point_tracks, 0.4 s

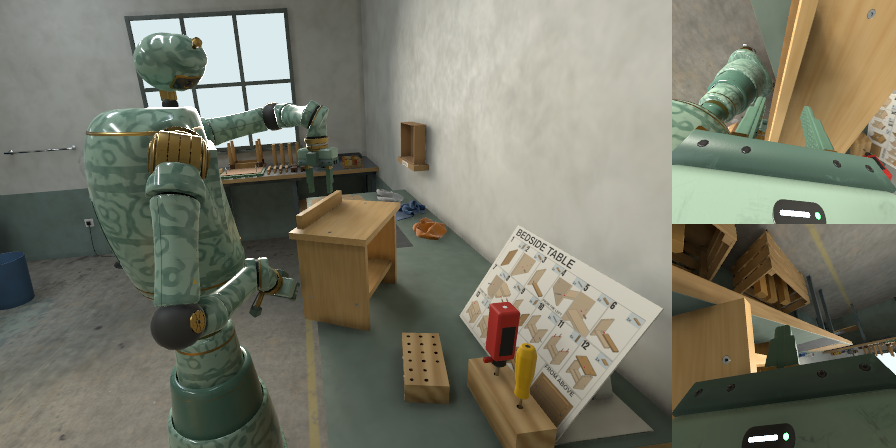R -132 217 1126, 33 44 84, -91 -8 40, 0. L -46 -107 1136, 7 95 32, 91 7 -40, 50. Base. Camera 1443, -7 -94 -32
0: (272.2, 283.0, 1.026)
1: (293.7, 295.9, 1.122)
2: (287.9, 294.8, 1.130)
10: (316.2, 147.5, 1.098)
11: (330.2, 187.9, 1.122)
12: (309.4, 187.3, 1.150)
base: (0.000, 0.000, 0.000)

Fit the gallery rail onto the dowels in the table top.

0: (279.8, 284.3, 1.016)
1: (300.9, 297.2, 1.112)
2: (295.0, 296.1, 1.120)
